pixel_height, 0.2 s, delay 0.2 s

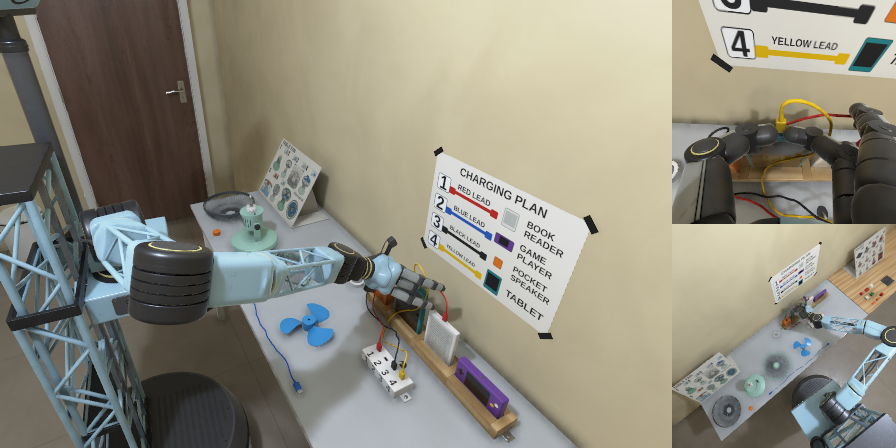R 240 731 918, 80 46 38, 45 -5 -89, 5, tips 0 -19 159, 30 94 177, 0 9 161, -30 94 177. Base. Camera 940, 1 52 86, 100 -2 0

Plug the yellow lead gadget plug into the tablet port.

R411278207500500500495t500511494i500501500m500483490r500499500 B500500500
